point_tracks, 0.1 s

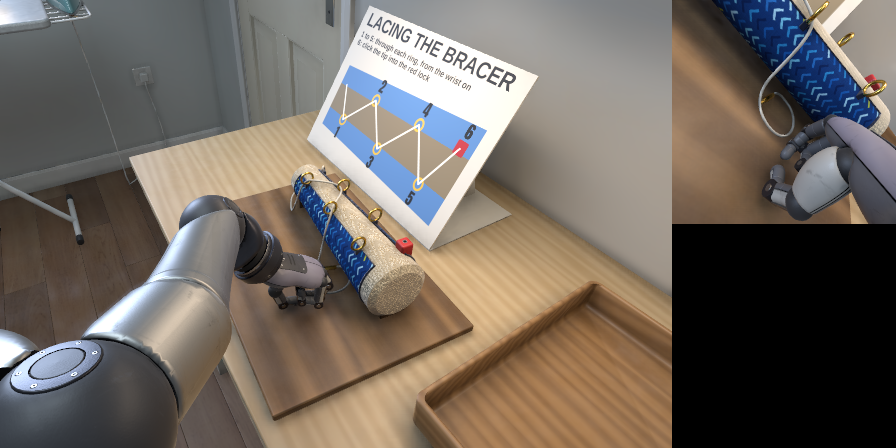R -48 114 646, -1 77 64, 96 -17 23, 3, tips 15 30 90, 15 54 92, 5 37 57, -9 35 50. Base. Camera 509, 1 -77 -63
0: (297.5, 240.4, 0.569)
1: (293.1, 305.8, 0.643)
2: (308.9, 302.3, 0.648)
3: (0.015, 0.030, 0.090)
4: (0.015, 0.054, 0.092)
5: (0.005, 0.037, 0.057)
6: (-0.009, 0.035, 0.050)
base: (0.000, 0.000, 0.000)

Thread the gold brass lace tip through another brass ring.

0: (290.1, 223.9, 0.553)
1: (284.7, 293.3, 0.626)
2: (304.2, 289.2, 0.632)
3: (0.015, 0.026, 0.090)
4: (0.015, 0.056, 0.092)
5: (0.005, 0.037, 0.061)
6: (-0.009, 0.034, 0.054)
